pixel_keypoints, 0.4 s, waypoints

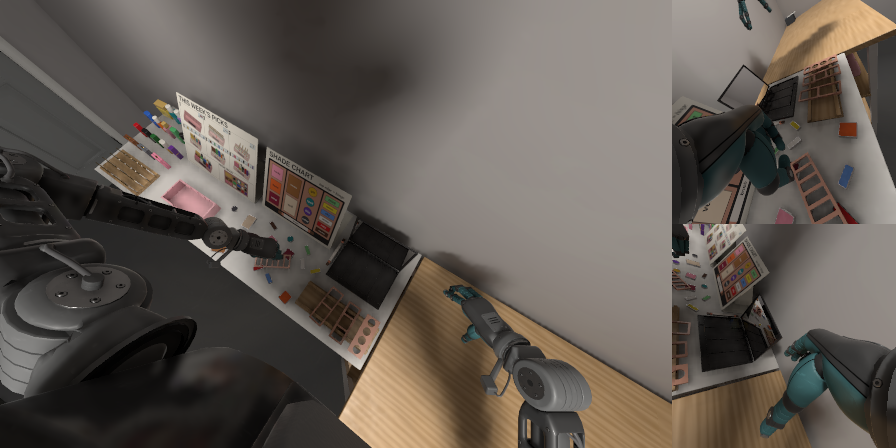R 317 238 587, -1 35 94, -18 -92 35, 96, tips 15 -12 123, 21 106 124, 4 106 125, -13 107 122. L -227 117 784, 0 37 93, -100 -7 3, 2, tips 18 -35 106, 19 -59 108, 6 -44 74, -10 -40 66. Base. Head 35 69. Camera 897, 0 -36 -93

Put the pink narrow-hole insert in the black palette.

R648636500t500500500i500500500r500500500 L423538530429550526438551526t500500499i500500500m500500500r500500500 B500500500
